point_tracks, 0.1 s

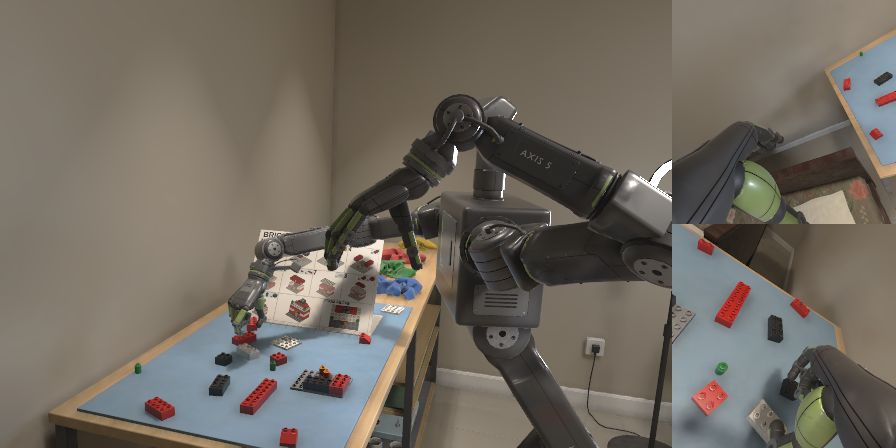R -223 282 1379, -1 98 21, -51 18 -84, 34, tips 15 13 109, 15 80 110, 7 44 74, -10 41 66, -21 39 59. L 56 52 755, -3 98 18, 100 3 -3, 96, tips 15 12 123, 21 -106 124, 4 -106 125, -13 -107 122, -28 -104 102. Base. Camera 1410, 3 -98 -18
0: (248.4, 287.4, 1.354)
1: (256.2, 327.7, 1.402)
2: (242.9, 334.8, 1.357)
3: (0.015, 0.013, 0.109)
4: (0.015, 0.080, 0.110)
5: (0.007, 0.044, 0.074)
6: (-0.010, 0.041, 0.066)
7: (-0.021, 0.039, 0.059)
10: (377.5, 175.6, 0.733)
11: (414.8, 261.1, 0.753)
12: (333.4, 258.3, 0.756)
13: (0.015, 0.012, 0.123)
14: (0.021, -0.106, 0.124)
15: (0.004, -0.106, 0.125)
16: (-0.013, -0.107, 0.122)
17: (-0.028, -0.104, 0.102)
base: (0.000, 0.000, 0.000)

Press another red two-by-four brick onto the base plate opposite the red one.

0: (244.7, 285.7, 1.405)
1: (252.4, 325.3, 1.449)
2: (238.4, 331.5, 1.406)
7: (-0.021, 0.039, 0.060)
10: (377.6, 175.6, 0.733)
11: (414.8, 261.2, 0.753)
12: (333.4, 258.3, 0.756)
